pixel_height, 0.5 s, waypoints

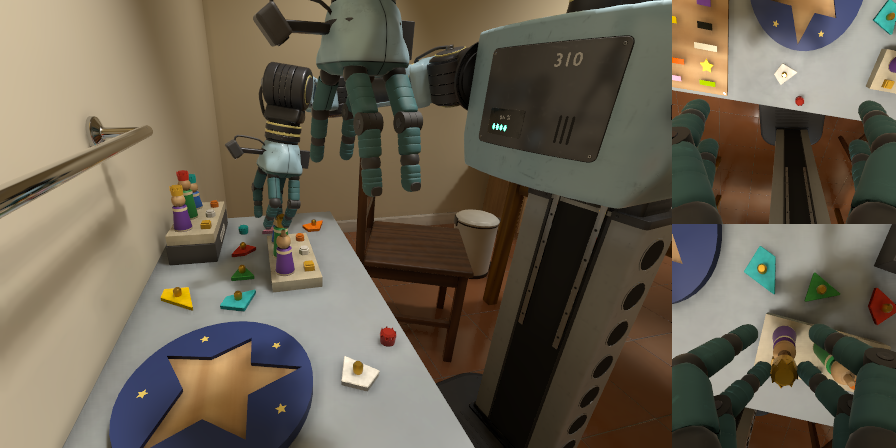R -111 224 560, -15 98 -9, -48 0 88, 39, tips 19 -28 131, 19 27 131, -19 19 133, -19 -19 133. L 22 72 327, 0 100 0, -39 0 92, 112, tips 19 66 131, 19 -66 131, -19 -66 131, -19 66 131. Base. Camera 368, 1 39 92, 100 -2 0

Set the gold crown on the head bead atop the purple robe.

R271221132500500500499t500501500i500500500m500495499r500504499 L356161296 B500500500
